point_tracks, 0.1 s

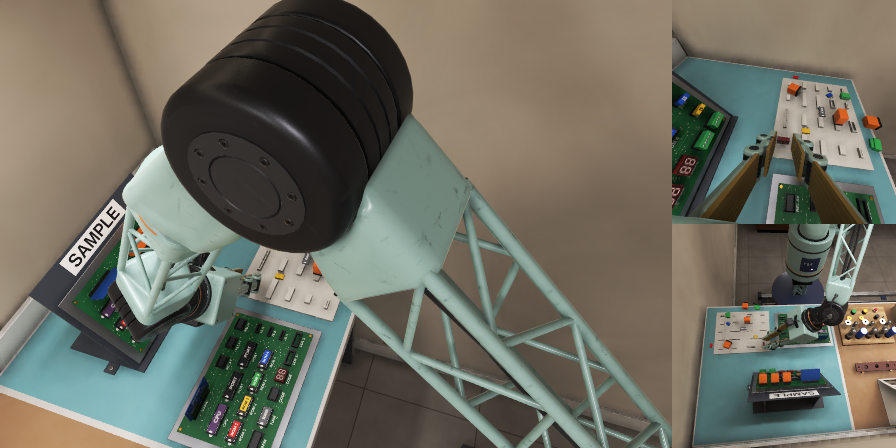R -191 115 1004, 20 2 98, 95 23 -20, 30. Camera 907, -1 -64 -77
0: (217.7, 283.9, 0.886)
1: (231.9, 275.0, 1.009)
2: (254.1, 281.2, 0.999)

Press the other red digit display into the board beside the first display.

0: (217.7, 283.6, 0.886)
1: (232.1, 274.8, 1.009)
2: (254.2, 281.0, 0.999)
